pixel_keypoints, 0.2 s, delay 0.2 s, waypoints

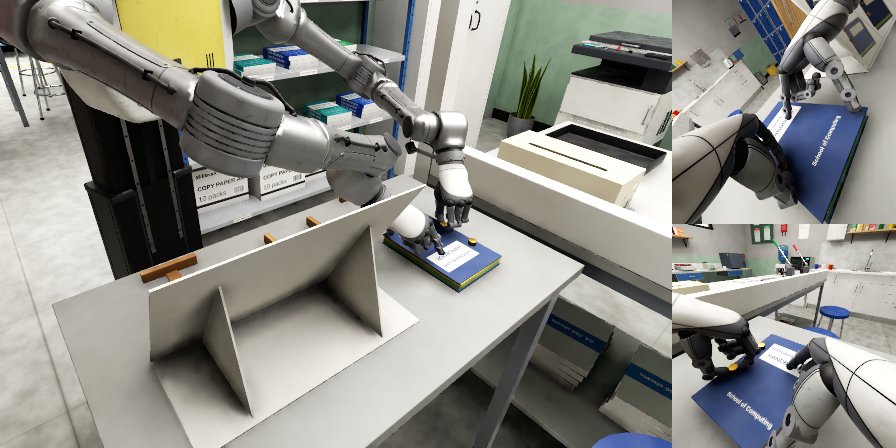R 176 34 927, 25 48 84, 80 38 -46, 73, tips 9 -10 132, 16 111 135, 7 47 81, -11 43 72. L 253 8 992, -3 85 52, -16 -52 84, 4, tips 17 -35 122, 19 -64 123, 7 -47 78, -11 -44 70. Base. Camera 565, 4 -84 -55

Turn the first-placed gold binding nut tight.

R571488509561517504592538512t501504501i497486503m500500500r500500500 L618436499608502497608508503t501490498i501508496m500500497r500500497 B500500501
